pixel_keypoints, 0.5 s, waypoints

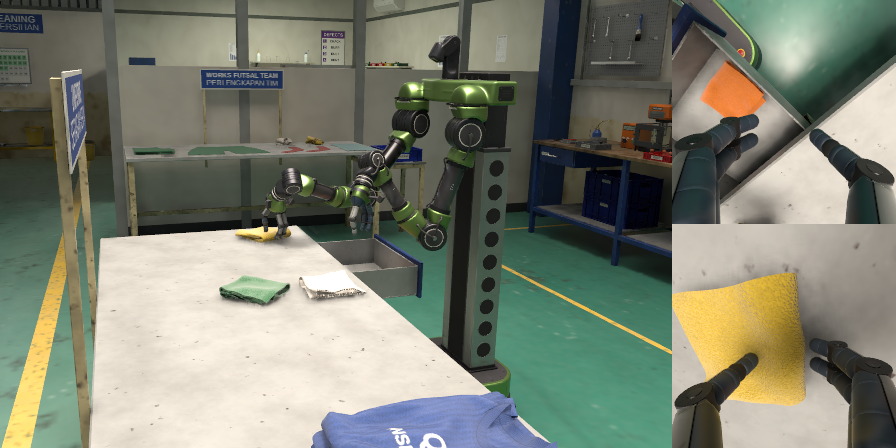R -242 29 2446, -14 93 34, 72 33 -61, 56, tips 0 -37 146, 12 36 147, -12 36 146. L 84 17 2213, -1 97 24, -52 20 -83, 55, tips 0 37 145, 12 -35 146, -12 -36 146. Base. Camera 1441, 1 -97 -23

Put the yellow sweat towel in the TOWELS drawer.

R439473502429511503444522500t500500500i500500500m500500500 L524455500517509498529502502t500500500i500499500m500500500 B500500500
